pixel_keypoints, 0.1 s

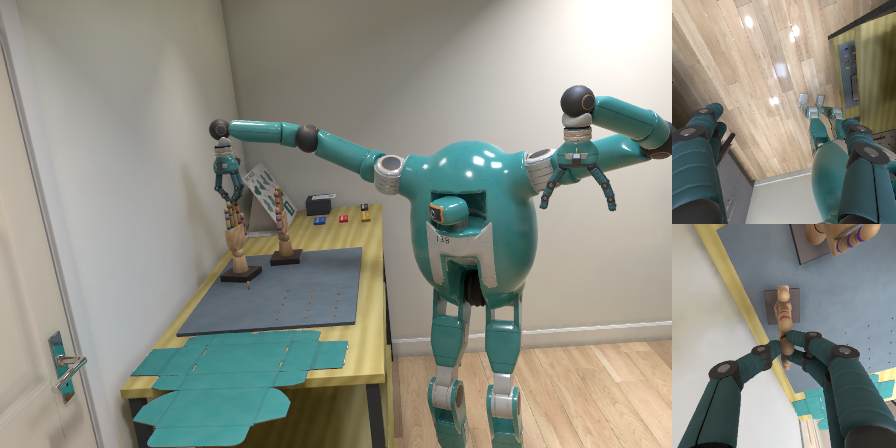R -359 -86 2086, 12 97 21, 92 -3 -38, 3, tips 0 -10 144, 12 11 145, -12 9 146. L 563 -48 1427, 10 96 26, -90 -2 44, 126, tips 0 75 145, 12 -74 147, -12 -74 147. Base. Camera 1560, -11 -96 -26

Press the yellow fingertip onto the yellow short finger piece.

R389413501393465500396465502t500512495i500489496m500491497 L738392500705467500772468500
